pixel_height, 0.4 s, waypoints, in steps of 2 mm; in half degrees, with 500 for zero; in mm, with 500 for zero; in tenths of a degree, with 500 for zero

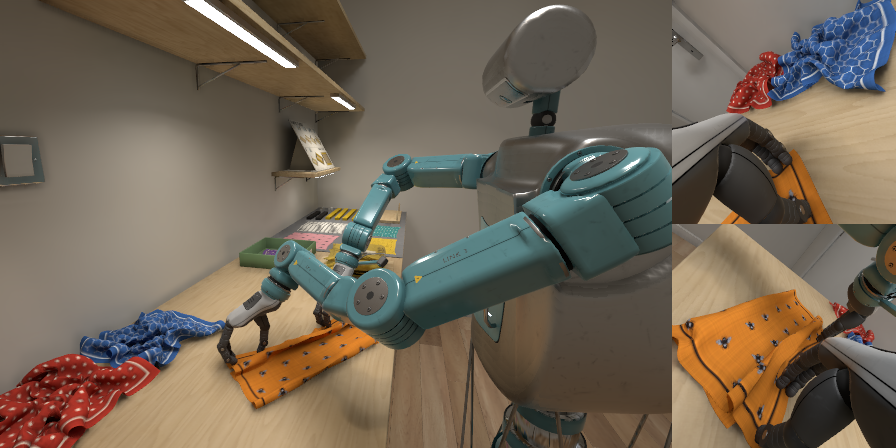R 2 425 780, -1 100 -1, -65 -2 -76, 45, tips 15 17 124, 21 76 125, 4 77 125. L -185 425 632, -2 100 -1, 88 2 48, 43, tips 14 -18 124, 21 -76 125, 4 -76 125. Base. Camera 1220, 0 22 98, 100 -1 0

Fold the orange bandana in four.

R332320395498500500455t502530493i500479496m500487498 L247353395500499500457t503470492i499520496m500512498 B500500500
